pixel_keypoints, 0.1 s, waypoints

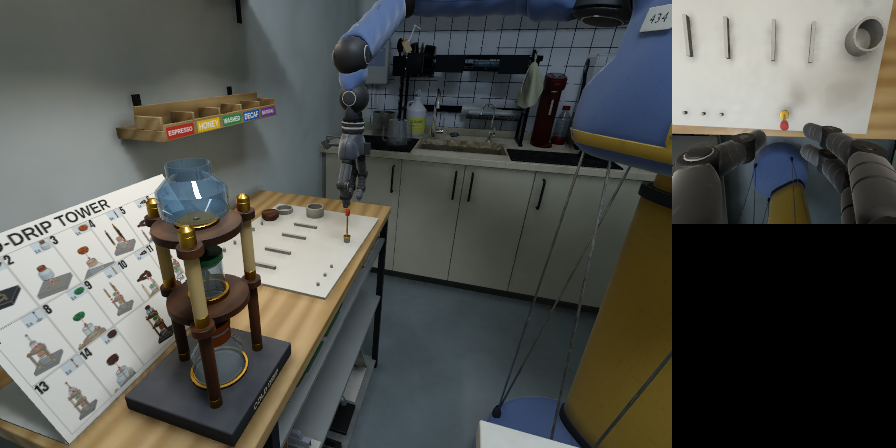R 41 -79 1015, -2 91 40, 36 -37 86, 46, tips 0 -35 177, 15 34 178, -15 34 178. Base. Camera 492, 1 -91 -40

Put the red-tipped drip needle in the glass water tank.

R515402506510468512516460500t500508500i500492500m500492500 B500500500
